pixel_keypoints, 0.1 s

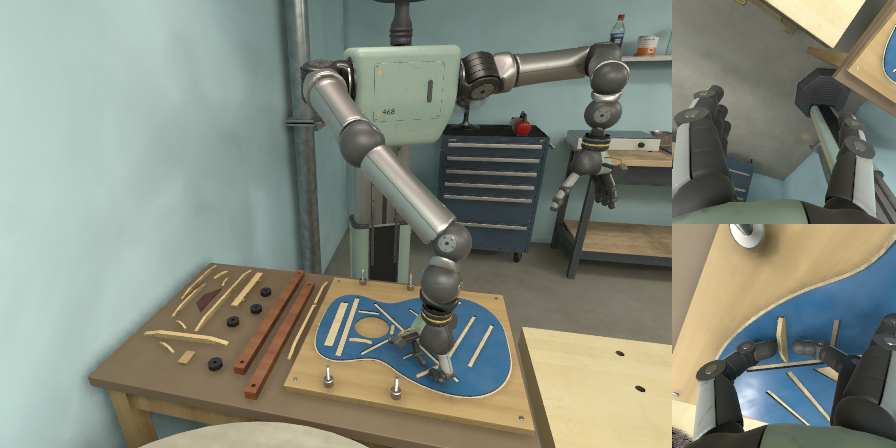R 199 317 852, -1 89 46, -47 -41 78, 15, tips 0 -17 129, 23 102 129, 0 16 130, -23 102 129. L 656 -57 1050, 3 91 41, -98 10 -14, 126, tips 0 76 145, 23 -74 147, 0 -74 147, -23 -74 147. Base. Camera 670, -3 -91 -41

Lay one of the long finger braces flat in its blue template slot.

R595652504595726501583706506t500500500i500500500m500500500r500500500 B500500500
